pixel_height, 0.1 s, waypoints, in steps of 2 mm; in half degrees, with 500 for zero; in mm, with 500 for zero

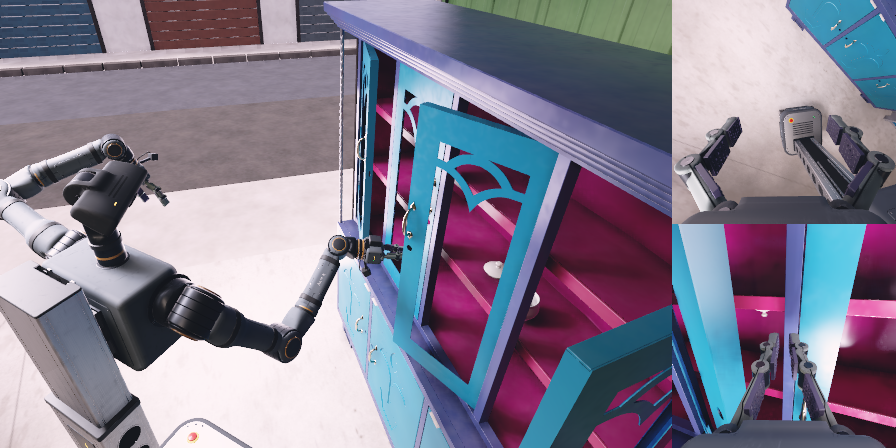R 233 790 1002, 99 11 2, -2 0 100, 13. L -608 725 1196, 30 95 12, 82 -19 -54, 106. Camera 1835, 0 56 83, 100 0 0

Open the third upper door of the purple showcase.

R406265513500498494500 L155202555
